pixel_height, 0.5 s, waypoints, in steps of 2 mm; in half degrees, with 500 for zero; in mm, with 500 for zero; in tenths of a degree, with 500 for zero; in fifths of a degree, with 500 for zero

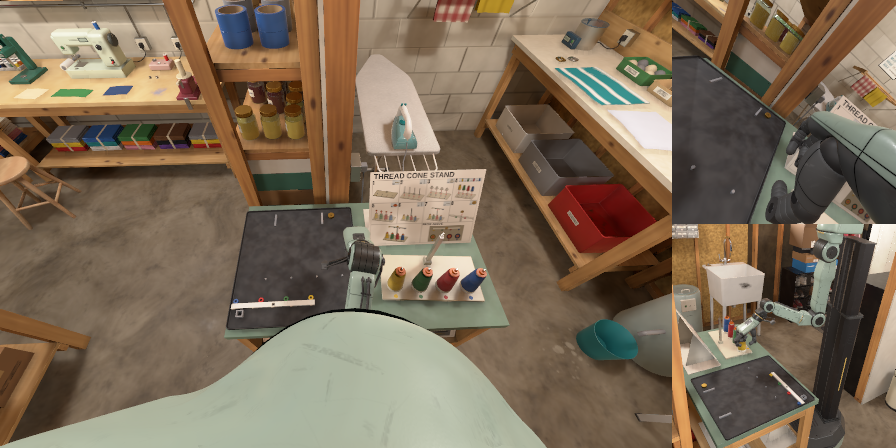R 52 776 435, 3 100 7, -2 -7 100, 28, tips 21 23 130, 22 88 130, 8 52 89, -14 48 79. Base. Head 12 54. Camera 1747, 0 81 58, 100 0 0

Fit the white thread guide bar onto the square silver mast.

R301278453501497503499t501501498i500501500m500500501r500500501 B500500500
